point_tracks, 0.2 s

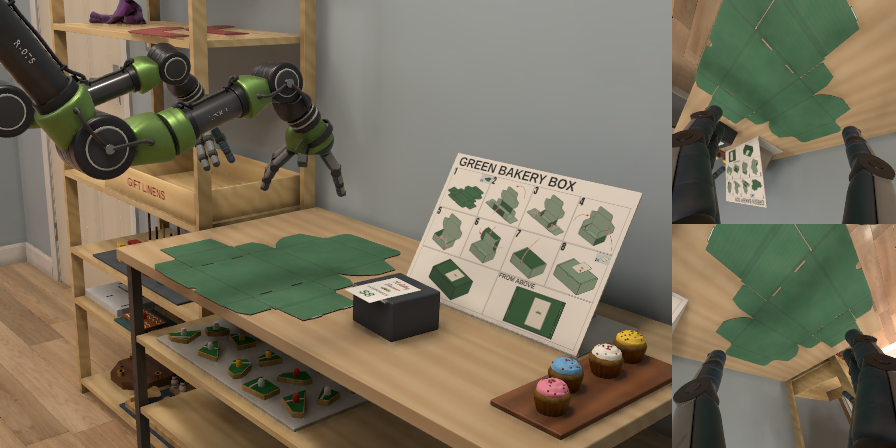R -63 -76 1650, -12 74 66, -99 -12 -4, 126, tips 0 -75 146, 12 74 147, -12 74 147. L -254 -142 1865, 38 92 8, 16 -16 97, 126, tips 0 75 145, 12 -74 147, -12 -74 147. Base. Camera 614, 1 -96 -28
0: (308.8, 133.9, 1.571)
1: (339.7, 188.7, 1.653)
2: (265.2, 179.2, 1.647)
3: (0.000, -0.075, 0.146)
4: (0.012, 0.074, 0.147)
5: (-0.012, 0.074, 0.147)
10: (197.9, 107.8, 1.855)
11: (229.0, 155.9, 1.936)
12: (209.4, 161.3, 1.794)
13: (0.000, 0.075, 0.145)
14: (0.012, -0.074, 0.147)
15: (-0.012, -0.074, 0.147)
base: (0.000, 0.000, 0.000)

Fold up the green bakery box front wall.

0: (308.9, 148.3, 1.578)
1: (339.6, 202.3, 1.660)
2: (265.4, 192.8, 1.654)
10: (198.5, 120.4, 1.864)
11: (229.4, 167.8, 1.945)
12: (209.9, 174.2, 1.802)
